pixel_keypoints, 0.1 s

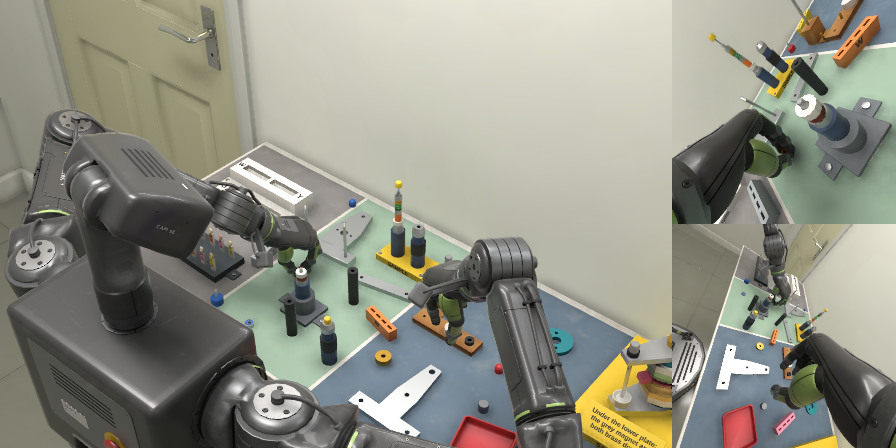R 154 147 1280, 4 78 62, -39 -56 73, 15, tips 15 25 125, 15 68 126, 6 43 74, -10 40 66, -21 39 60. L -67 85 1670, 3 66 75, -92 32 -24, 1, tips 15 -38 124, 23 -50 125, 5 -58 125, -10 -43 56, -22 -42 50. Base. Camera 1926, -3 -78 -62

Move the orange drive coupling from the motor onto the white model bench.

R608557500612664499598637501t500501500i500500500m500500499l500500500 L459504500459568501468564500t500501500i500499500m500500500r500501501l500500500
